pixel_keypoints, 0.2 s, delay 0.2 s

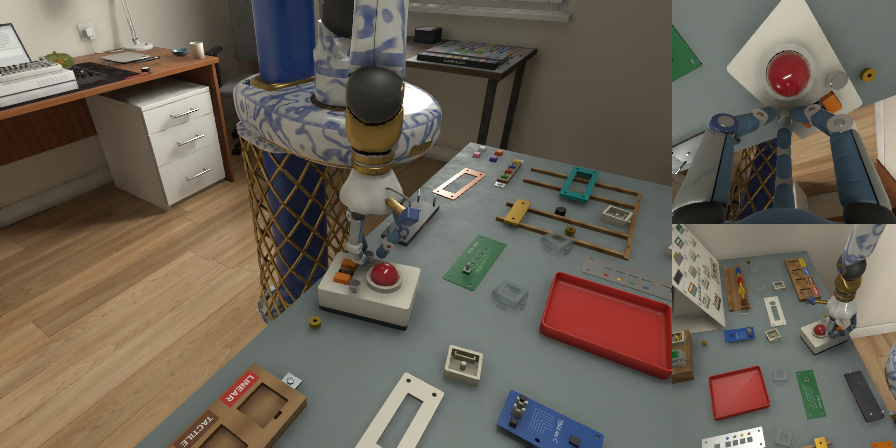R 53 42 668, 1 82 57, -100 0 2, 22, tips 0 -19 146, 16 9 146, -16 10 146. Base. Camera 480, -2 -83 -56

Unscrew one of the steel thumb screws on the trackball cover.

R534442503543544494521537509t500500500i501500500m500500500 B500500500
